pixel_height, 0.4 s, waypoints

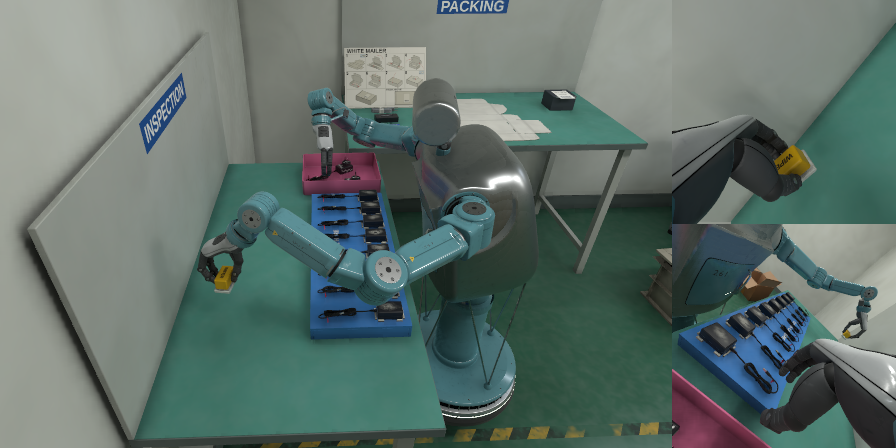R -31 705 1352, 0 100 -1, 4 -1 -100, 53, tips 15 12 124, 21 81 125, 4 80 125. L -256 692 785, 0 100 -1, 99 0 -13, 24, tips 15 -27 124, 21 -66 125, 4 -67 125. Base. Camera 838, 0 57 82, 100 0 0

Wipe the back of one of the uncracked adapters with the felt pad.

R326166133500500500501t500499500i500500500m500500500 L248263167501516500485t502476491i499518494m500509497 B500500500
